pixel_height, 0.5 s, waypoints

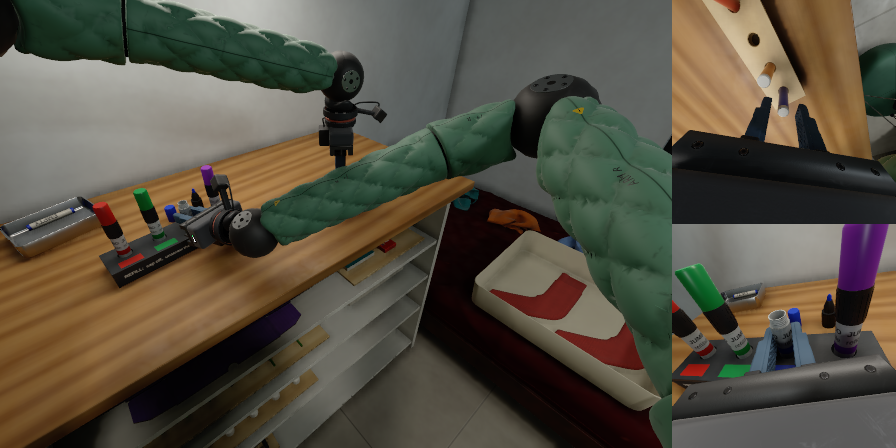R -318 380 545, -84 17 52, 52 0 85, 20. L 10 338 642, 0 100 0, 3 0 -100, 32. Base. Camera 437, 0 60 80, 100 0 0

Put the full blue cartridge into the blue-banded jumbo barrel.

R185214057500500500480 L339175099500500500475 B500500500
